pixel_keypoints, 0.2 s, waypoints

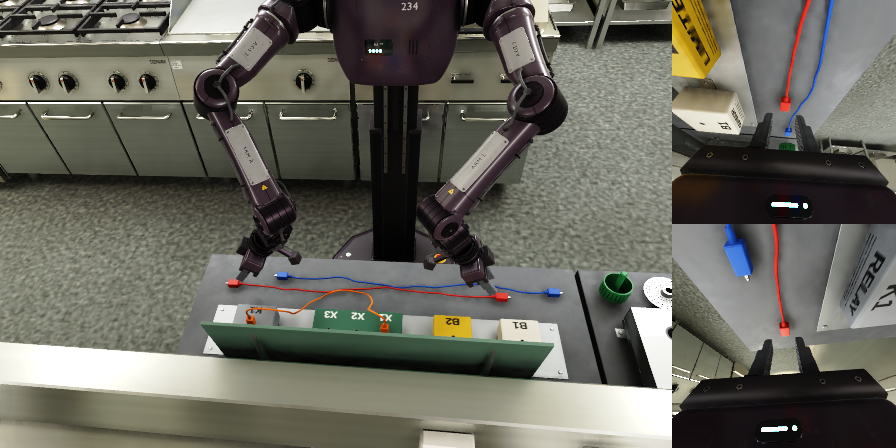R -239 119 1284, -47 54 70, -15 73 -67, 32. L 371 141 1199, 59 59 55, 10 -73 68, 32. Base. Camera 1074, -8 -67 -73

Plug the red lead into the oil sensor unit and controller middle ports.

R424533502410556502404579502 L630545503652573502654600503 B500500500
